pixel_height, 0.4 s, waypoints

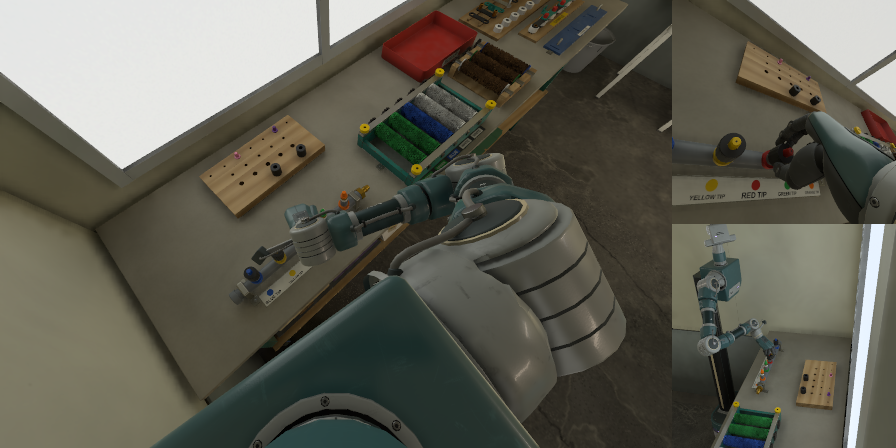R -95 647 260, 0 100 1, -37 -1 93, 23, tips 12 29 123, 25 65 125, 6 68 126, -11 43 56, -22 42 51. Base. Head -34 66. Camera 753, 0 91 41, 100 0 0

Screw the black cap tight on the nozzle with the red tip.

R300232105501503499505t500497500i500503500m500503500r500500500l501499501 B500500500
